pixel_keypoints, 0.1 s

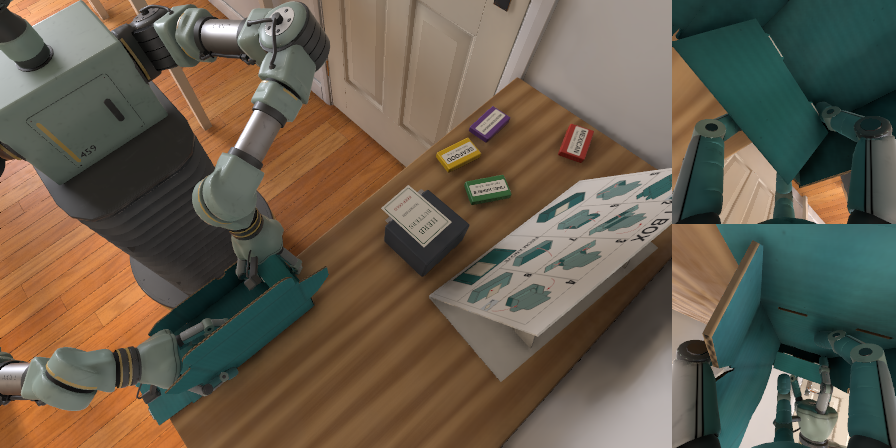R -202 223 757, 78 -1 62, -29 -90 34, 74, tips 0 -45 147, 35 27 147, -39 22 146. L -115 81 832, 23 52 82, -82 56 -12, 55, tips 0 46 147, 26 -18 145, -24 -14 145. Base. Camera 804, -7 -42 -90

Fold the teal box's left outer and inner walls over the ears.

R326704526399732515388642527t500503499i540485496m500500500 L418516502433572504454546500t500486498i494507498m504503499 B500500500
